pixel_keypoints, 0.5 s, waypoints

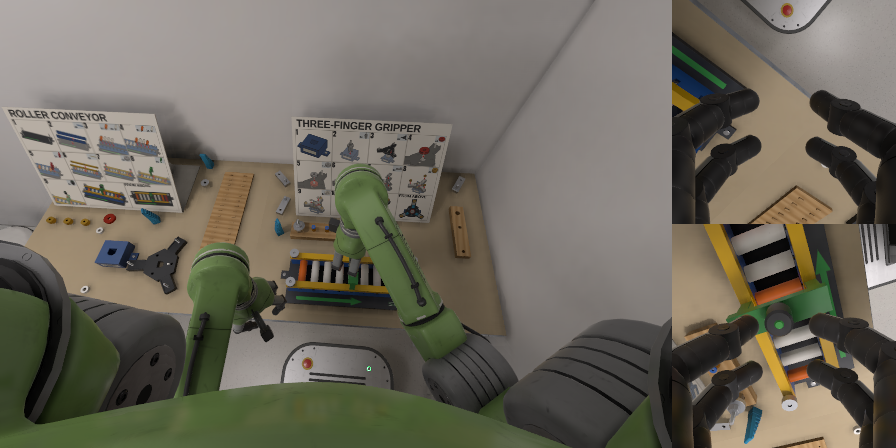R 36 75 673, -1 49 87, -36 81 -46, 33, tips 18 -24 147, 18 25 146, -18 24 146, -18 -24 146. L -165 192 641, 0 47 88, -82 51 -26, 33, tips 18 24 147, 18 -25 147, -18 -24 147, -18 24 146. Base. Camera 805, 0 -47 -88

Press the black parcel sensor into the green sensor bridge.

R554556438552571449537601449i500500500m500500500r500501501 L410609498416637500434619497i500501500m500500500r500500500 B500500500
